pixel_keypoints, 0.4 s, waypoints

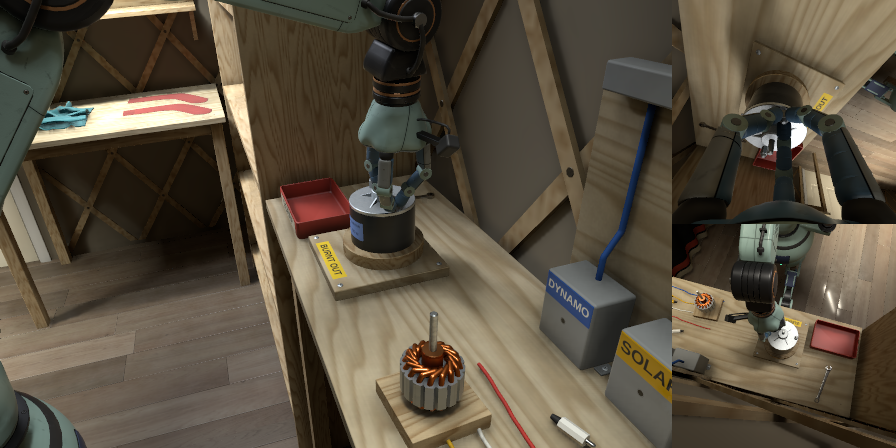R 81 -36 712, 3 82 57, -99 12 -11, 5, tips 0 -10 146, 9 5 146, -9 5 147. Base. Camera 442, -6 -87 -48

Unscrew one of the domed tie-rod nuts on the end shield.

R558342498561457499549460498t500503499i495497497m505498497
